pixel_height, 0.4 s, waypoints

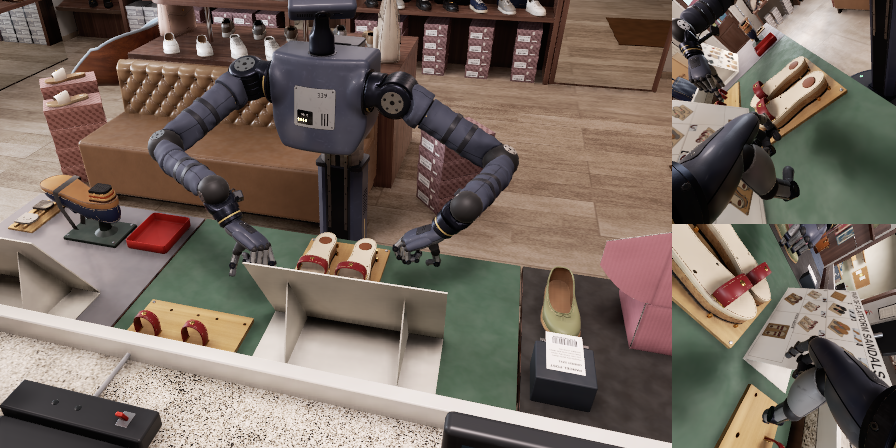R -211 864 1102, -10 93 -34, 96 0 -28, 61, tips 15 -5 124, 15 98 125, 6 44 74, -10 40 65, -22 39 60. L 191 889 1169, 0 100 0, 96 0 -27, 27, tips 17 -18 106, 16 -77 107, 6 -43 74, -10 -40 66, -21 -39 59. Camera 988, -1 55 84, 100 1 0

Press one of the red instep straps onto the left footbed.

R197304114489500503501t500500500i500500500m500500500r500500501l500500500 L415264099500500500501t500500500i500500500m500500500r500500500l500500500
